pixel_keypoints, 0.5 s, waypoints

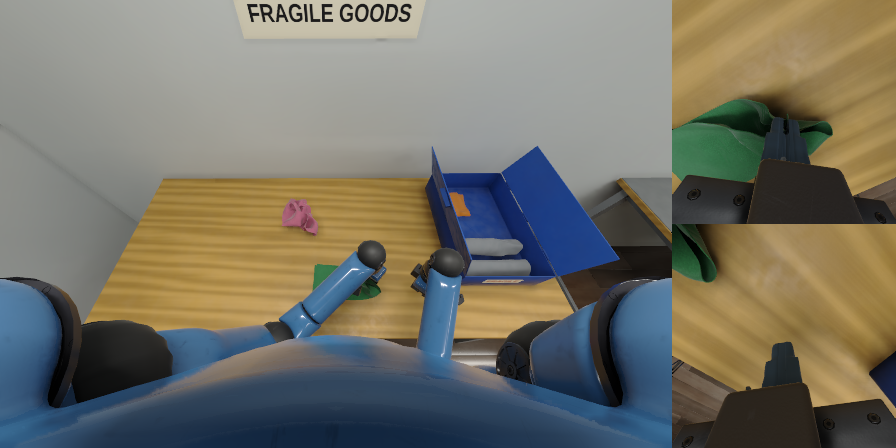R 272 211 752, -2 51 86, 65 -65 40, 0. L 114 178 789, 9 44 89, 75 56 -35, 4. Base. Head 0 58. Camera 830, 0 -53 -85

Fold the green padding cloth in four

R593575500 L523581468529592475520583479 B500500500
